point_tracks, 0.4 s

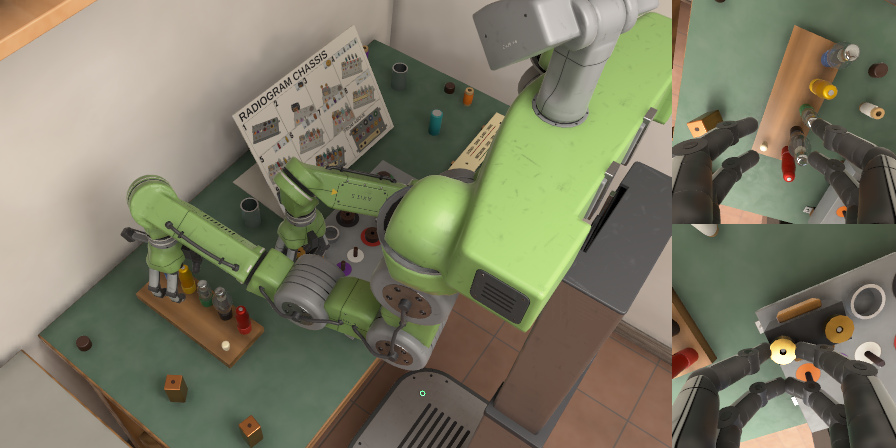R -69 72 1451, 0 59 81, 85 -42 32, 18, tips 18 -17 146, 18 17 146, -18 6 142, -18 -5 142. L -309 109 1347, 0 58 81, 31 -77 56, 50, tips 18 33 147, 18 -33 147, -18 -33 147, -18 33 147. Base. Camera 1341, 1 -59 -81
0: (300.6, 223.4, 1.354)
1: (295.0, 260.7, 1.445)
2: (310.4, 252.9, 1.457)
3: (0.018, -0.017, 0.146)
4: (0.018, 0.017, 0.146)
5: (-0.018, 0.006, 0.142)
6: (-0.018, -0.005, 0.142)
10: (167.0, 244.3, 1.250)
11: (186.5, 264.0, 1.367)
12: (171.0, 292.9, 1.328)
13: (0.018, 0.033, 0.147)
14: (0.018, -0.033, 0.147)
15: (-0.018, -0.033, 0.147)
16: (-0.018, 0.033, 0.147)
base: (0.000, 0.000, 0.000)

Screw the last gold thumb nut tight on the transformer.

0: (292.8, 223.7, 1.353)
1: (290.2, 255.2, 1.452)
2: (300.4, 258.4, 1.448)
3: (0.018, -0.003, 0.141)
4: (0.019, -0.003, 0.138)
5: (-0.018, -0.002, 0.139)
6: (-0.018, 0.004, 0.139)
10: (167.0, 244.1, 1.250)
11: (186.6, 263.7, 1.367)
12: (171.0, 292.7, 1.328)
13: (0.018, 0.034, 0.146)
